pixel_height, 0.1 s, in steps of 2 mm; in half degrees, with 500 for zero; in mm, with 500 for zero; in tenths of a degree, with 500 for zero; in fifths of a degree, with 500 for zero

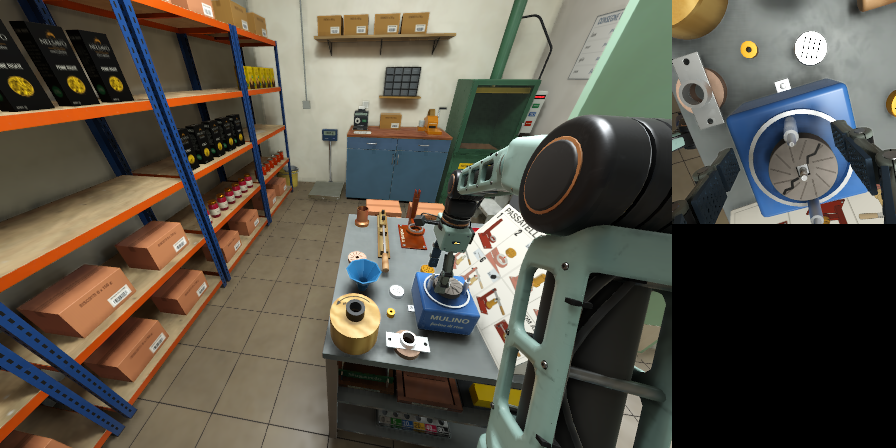R 296 485 471, 0 100 -1, 17 1 98, 93. Base. Head 12 33. Camera 1467, 0 55 84, 100 0 0

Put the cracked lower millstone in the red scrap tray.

R448272492500498500500 B500500500
